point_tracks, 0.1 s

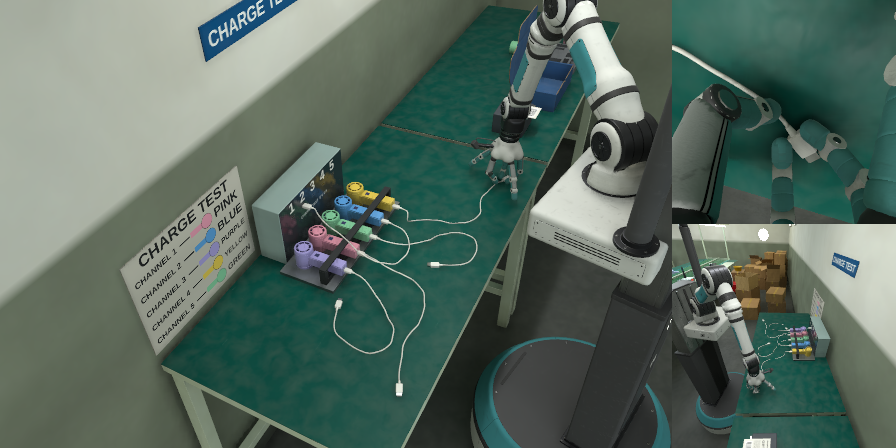R 525 -144 1955, -1 78 62, 89 -28 37, 25, tips 0 -18 144, 105 -34 136, 14 15 146, -14 17 145, -106 -34 135. Base. Camera 1218, -7 -76 -65
0: (506.3, 145.7, 1.881)
1: (493.8, 179.8, 1.947)
2: (504.7, 176.4, 1.963)
3: (0.000, -0.018, 0.144)
4: (0.105, -0.034, 0.136)
5: (0.014, 0.015, 0.146)
6: (-0.014, 0.017, 0.145)
7: (-0.106, -0.034, 0.135)
base: (0.000, 0.000, 0.000)

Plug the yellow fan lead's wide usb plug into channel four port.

0: (506.4, 145.1, 1.879)
1: (495.6, 178.7, 1.948)
2: (502.9, 176.5, 1.959)
4: (0.099, -0.032, 0.140)
5: (0.011, 0.014, 0.145)
6: (-0.011, 0.015, 0.144)
7: (-0.100, -0.032, 0.139)
